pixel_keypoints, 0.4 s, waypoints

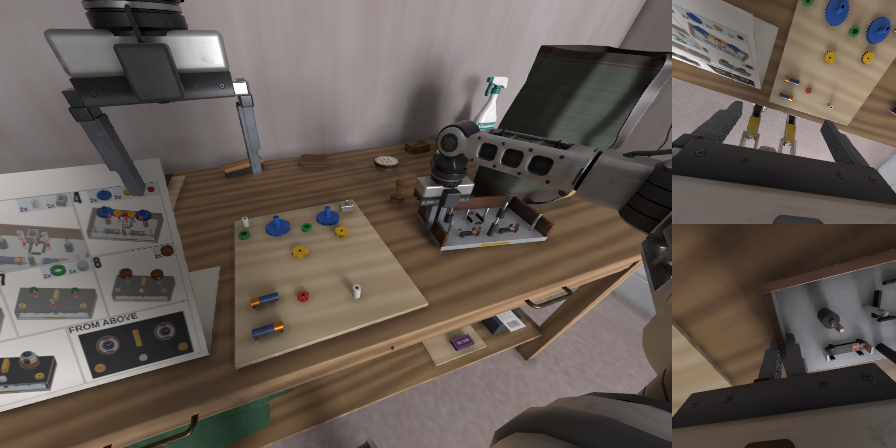R 238 0 591, 0 79 61, 99 -8 10, 8. L -152 -59 264, 0 79 62, 91 -25 32, 110. Base. Head -24 38. Camera 1175, 0 -79 -62

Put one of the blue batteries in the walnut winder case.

R604431490587497493595496491 L306212496421405498291438498 B500500500
